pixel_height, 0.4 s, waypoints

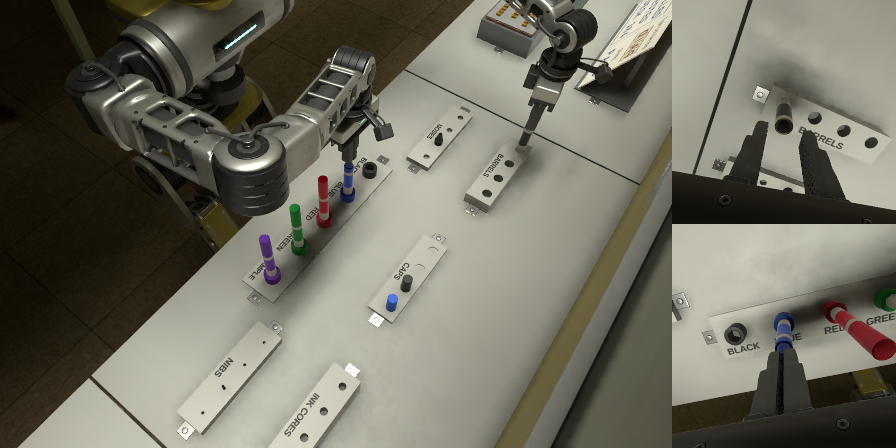R 26 761 653, 0 100 0, -61 0 -79, 3. L 411 777 767, 0 100 0, -44 0 -90, 31. Base. Camera 906, 0 84 54, 100 0 0

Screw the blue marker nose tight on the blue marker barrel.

R348157134500501500497 L533117129500501500500 B499500500
